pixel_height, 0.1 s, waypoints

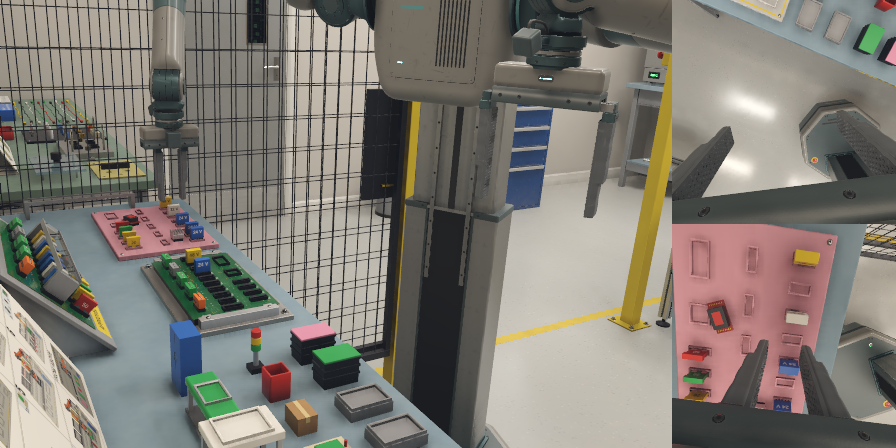R -378 433 1534, 0 100 0, 88 0 47, 39. L 265 216 819, 0 100 0, -86 0 52, 128. Base. Camera 514, 1 30 95, 100 -4 0

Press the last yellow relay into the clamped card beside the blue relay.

R165185080500499501500 L533196299500500500500 B500500500
